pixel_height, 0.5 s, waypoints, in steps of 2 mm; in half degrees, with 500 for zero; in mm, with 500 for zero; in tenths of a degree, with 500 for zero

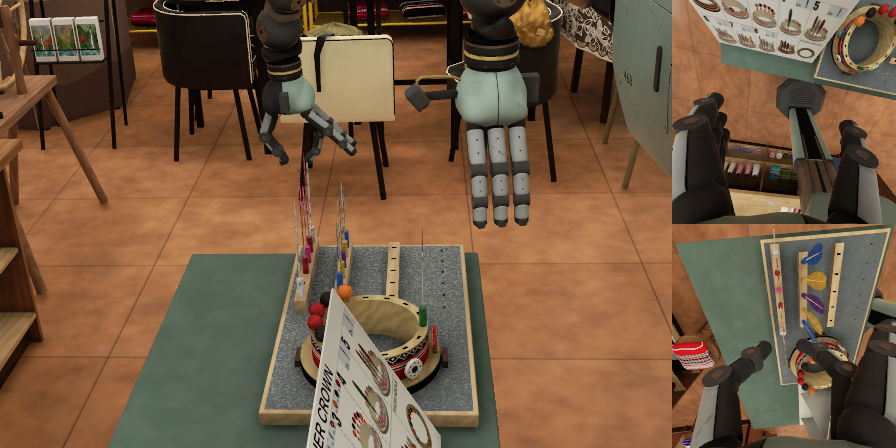R -103 653 1573, 6 100 -1, 100 -6 -8, 28, tips 0 -24 145, 23 99 132, 0 22 146, -23 102 129. L 155 468 1012, 0 100 0, -5 0 100, 126, tips 0 76 145, 23 -74 147, 0 -74 147, -23 -74 147. Base. Camera 1727, -2 45 89, 100 5 0

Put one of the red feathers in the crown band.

R296171521500500500489t500505500i500503497m500495500r500500500 L487184629500500500500 B500500500
